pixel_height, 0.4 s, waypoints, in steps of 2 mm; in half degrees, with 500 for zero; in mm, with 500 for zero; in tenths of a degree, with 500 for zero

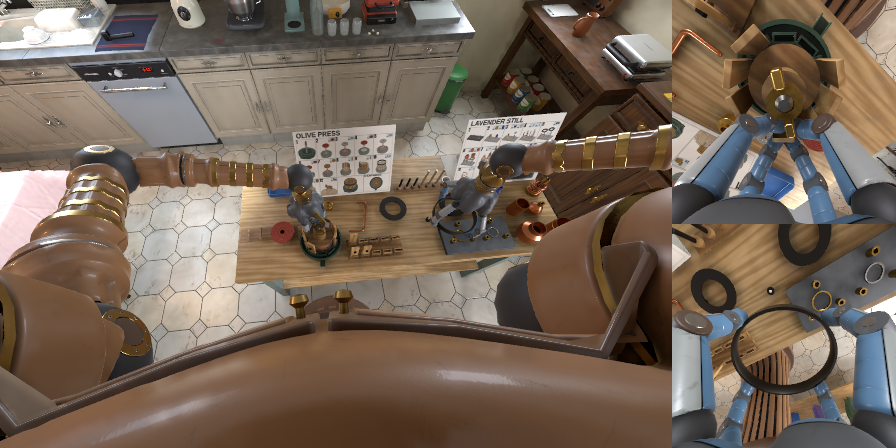R 416 722 371, 0 100 0, 37 0 -93, 140, tips 0 -79 179, 79 0 179, 0 80 179, -80 0 179. L -106 824 394, 0 100 0, -6 0 -100, 7, tips 0 13 177, 11 3 176, -3 -14 177, -13 -3 177. Base. Camera 1743, 0 91 42, 100 0 0

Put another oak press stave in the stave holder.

R454213511500500500485t499517499i467505495m499463496r538504495 L308218472500500500494t499474482i469493476m506536472r536509472 B500500500
